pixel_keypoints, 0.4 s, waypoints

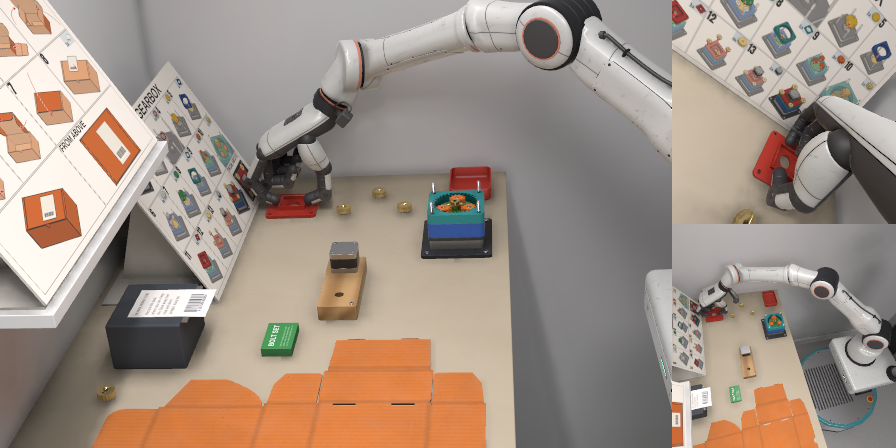R -80 -34 2041, 7 89 45, -99 1 13, 25, tips 23 34 156, 24 97 157, 9 62 104, -14 57 93, -30 56 84. Base. Camera 1677, -9 -89 -44

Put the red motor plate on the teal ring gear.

R450381500463471500448471499t500507497i501491498m500500493r500501493l500501494
